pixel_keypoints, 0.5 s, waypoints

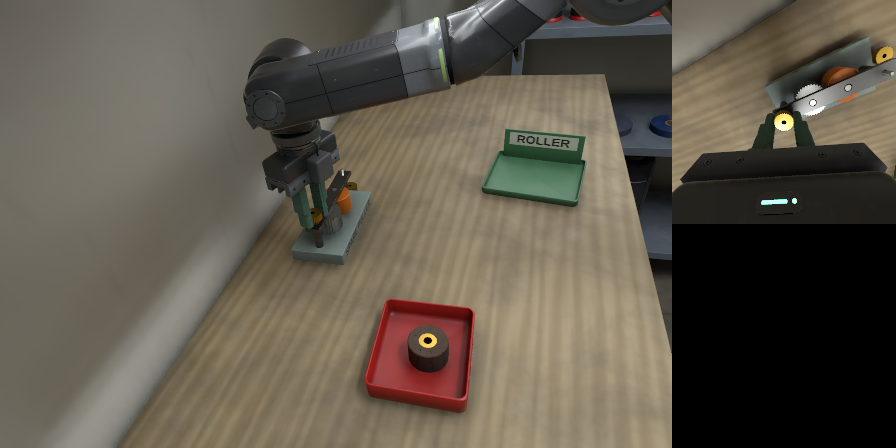R -35 -16 749, 14 78 61, 62 -55 56, 25. Base. Camera 526, -14 -78 -61

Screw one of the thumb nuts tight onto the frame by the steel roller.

R463384500470486516483482485 B500500500
